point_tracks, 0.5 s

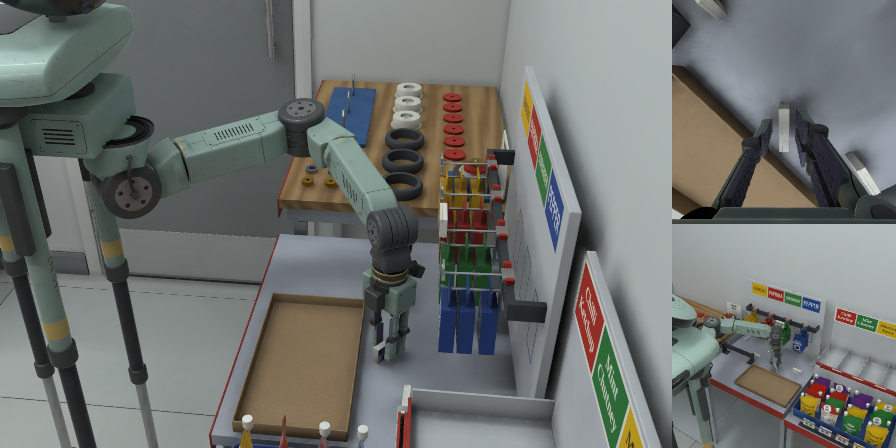R 92 216 1338, 0 85 52, 69 38 -62, 30. Base. Camera 918, 0 -85 -52
0: (388.1, 287.9, 1.275)
1: (375.6, 334.2, 1.353)
2: (395.5, 347.2, 1.323)
base: (0.000, 0.000, 0.000)

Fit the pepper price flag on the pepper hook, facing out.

0: (387.9, 289.0, 1.276)
1: (379.5, 337.7, 1.348)
2: (391.4, 345.5, 1.330)
